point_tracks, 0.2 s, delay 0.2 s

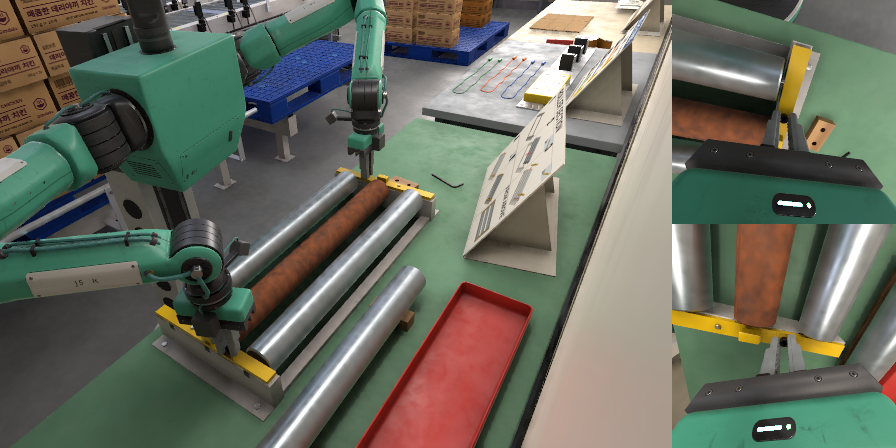R -180 204 742, 6 80 60, 98 7 -19, 12. L 81 -136 1172, 6 80 60, 52 -54 67, 12. Base. Camera 1517, -6 -80 -59
0: (210.7, 294.7, 0.671)
1: (218.2, 344.4, 0.745)
2: (236.0, 346.6, 0.739)
10: (365.2, 128.9, 1.100)
11: (368.8, 168.4, 1.183)
12: (363.0, 174.0, 1.161)
base: (0.000, 0.000, 0.000)

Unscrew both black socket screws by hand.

0: (210.4, 293.8, 0.671)
1: (221.7, 348.6, 0.736)
2: (231.7, 341.3, 0.747)
10: (365.4, 128.7, 1.100)
11: (364.2, 169.4, 1.179)
12: (367.8, 172.7, 1.164)
